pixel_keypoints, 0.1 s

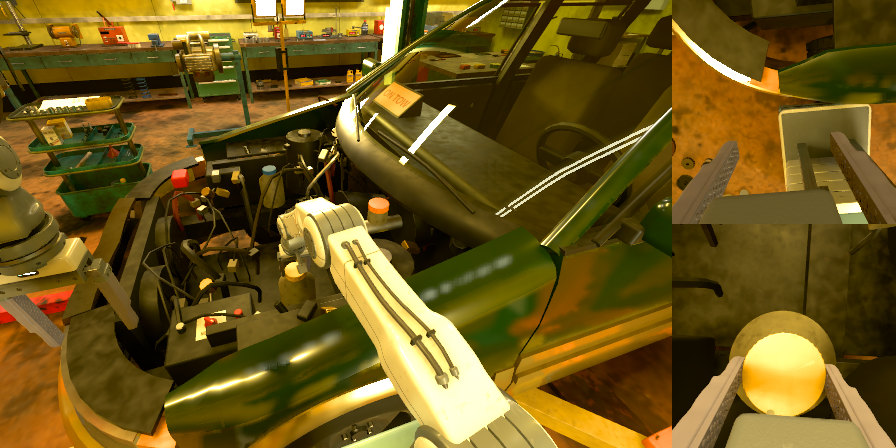R -129 147 959, -8 60 80, 96 -17 22, 67. L -331 141 411, 0 79 61, 96 -18 23, 80. Camera 1516, 0 -79 -61

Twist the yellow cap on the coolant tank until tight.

R452538499447564516470570484 L206560500
